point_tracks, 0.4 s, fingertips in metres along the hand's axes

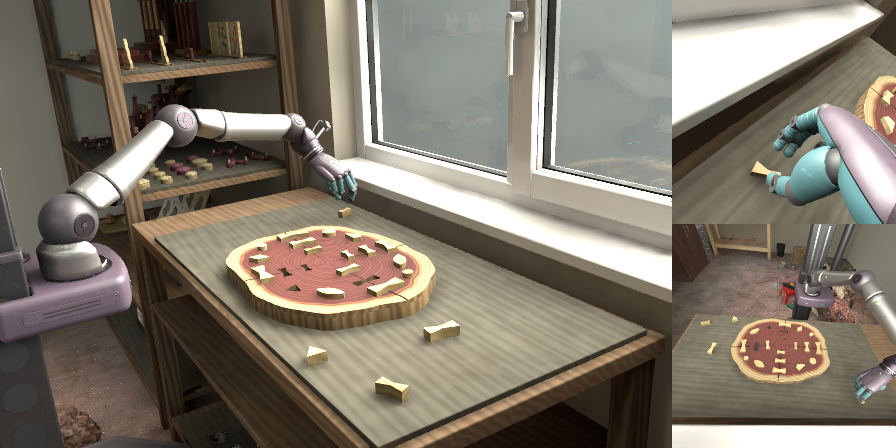R 21 -76 1845, 21 85 48, 77 15 -62, 26, tips 15 26 125, 24 67 125, 6 67 125, -10 40 66, -21 39 60. Base. Camera 582, -6 -95 -31
0: (333.3, 156.6, 1.788)
1: (336.3, 194.6, 1.859)
2: (349.2, 196.7, 1.831)
3 thumb: (0.015, 0.026, 0.125)
4 index: (0.024, 0.067, 0.125)
5 middle: (0.006, 0.067, 0.125)
6 ring: (-0.010, 0.040, 0.066)
7 little: (-0.021, 0.039, 0.060)
base: (0.000, 0.000, 0.000)

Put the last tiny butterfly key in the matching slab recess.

0: (333.2, 160.8, 1.799)
1: (336.3, 198.3, 1.871)
2: (349.0, 200.5, 1.842)
5 middle: (0.006, 0.068, 0.125)
6 ring: (-0.010, 0.040, 0.067)
